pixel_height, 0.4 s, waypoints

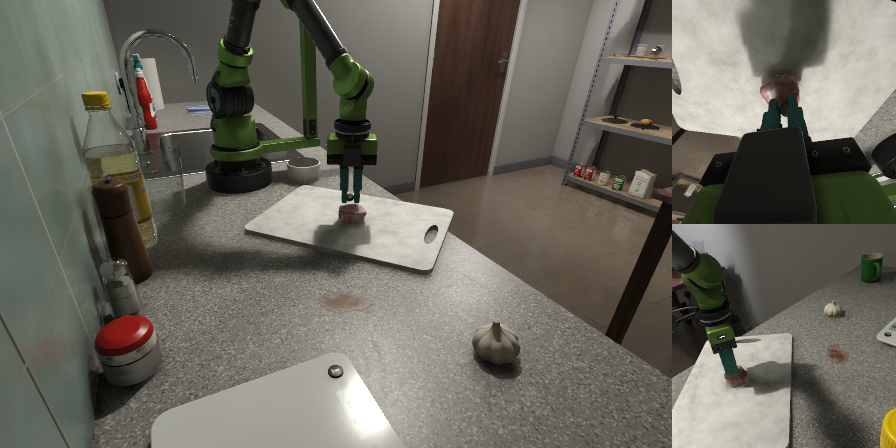R 30 311 725, -1 100 0, -100 -1 3, 14. Camera 372, 0 46 89, 100 0 0

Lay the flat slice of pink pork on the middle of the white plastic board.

R350197055500500500497
